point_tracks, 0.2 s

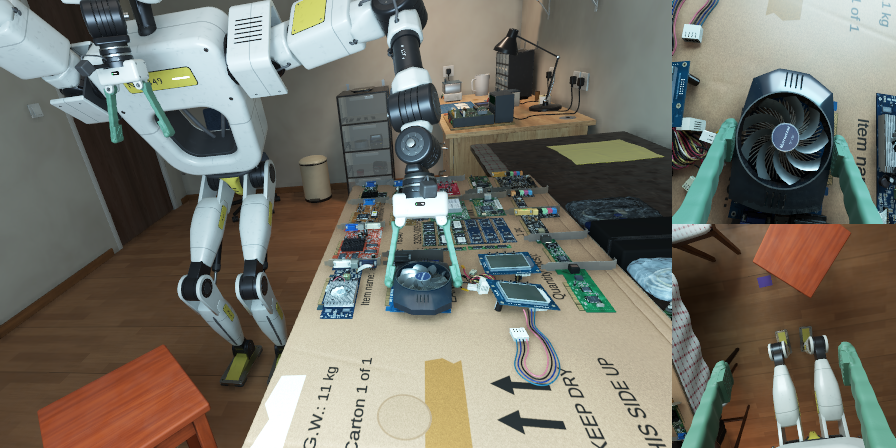R -462 -213 937, 13 91 40, -98 6 19, 124. L 162 104 731, 2 100 -8, -97 3 22, 105. Camera 1182, -13 -91 -40
0: (124.4, 80.7, 0.889)
1: (168.6, 130.6, 0.923)
2: (115.2, 136.6, 0.951)
10: (419.7, 214.8, 0.741)
11: (388.0, 279.0, 0.745)
12: (457.0, 278.8, 0.717)

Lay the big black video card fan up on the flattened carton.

10: (419.3, 208.6, 0.735)
11: (390.0, 273.3, 0.738)
12: (454.2, 272.9, 0.713)
